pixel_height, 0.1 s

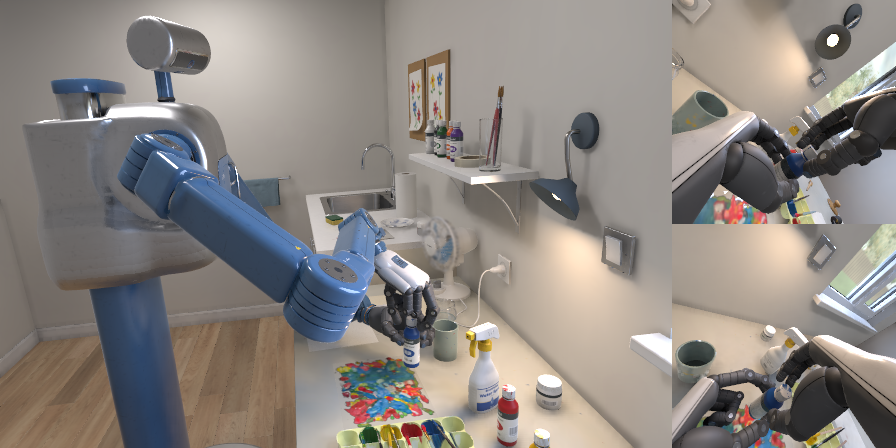R 157 549 1048, 1 100 -1, 85 -1 -52, 49, tips 21 31 177, 33 101 178, 9 102 178, -14 57 94, -31 57 83. L 157 607 1053, 6 3 -100, -100 0 -6, 34, tips 22 -40 176, 33 -95 178, 8 -95 178, -14 -61 79, -31 -59 72. Camera 754, -2 26 97, 100 7 0

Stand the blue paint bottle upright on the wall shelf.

R409318208500500500499t500500500i500500500m500500500r500500499l501499501 L410338148500500500485t505463487i499522493m500515494r499500500l501500501
